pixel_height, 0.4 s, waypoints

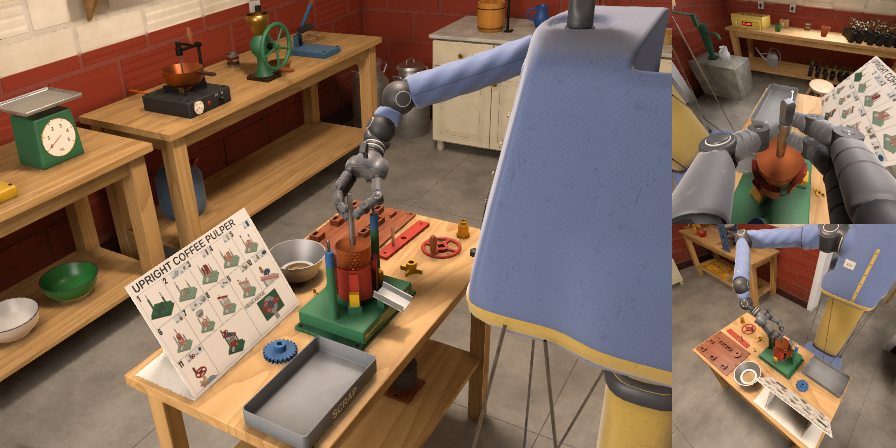R -11 775 1518, -33 48 -81, -93 -1 37, 7, tips 0 -16 176, 15 13 178, -15 14 177. Base. Camera 1057, -3 47 88, 100 6 0

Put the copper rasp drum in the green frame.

R352221251500500500493t500523489i500481491m500482492 B500500500
